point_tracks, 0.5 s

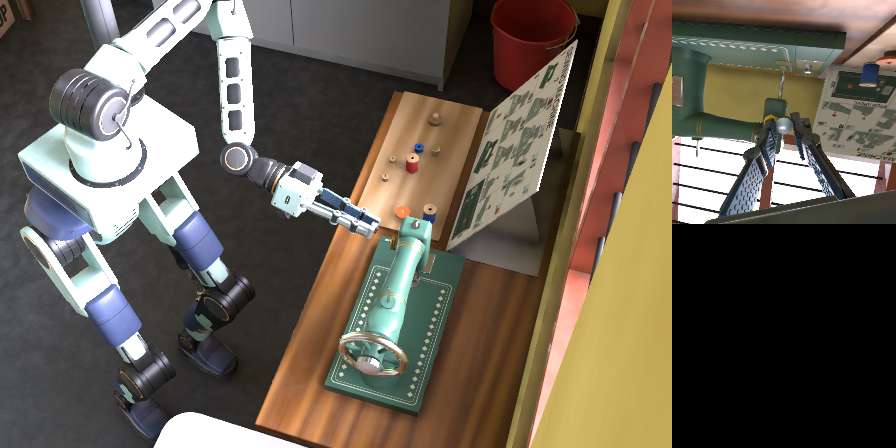R 58 1 1770, 88 46 -11, 35 -47 81, 23. Base. Camera 1547, -2 -60 -80
0: (310.4, 195.5, 1.784)
1: (361.2, 228.8, 1.752)
2: (368.3, 218.3, 1.788)
base: (0.000, 0.000, 0.000)

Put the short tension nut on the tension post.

0: (304.7, 218.1, 1.771)
1: (361.4, 236.9, 1.731)
2: (365.9, 230.5, 1.761)
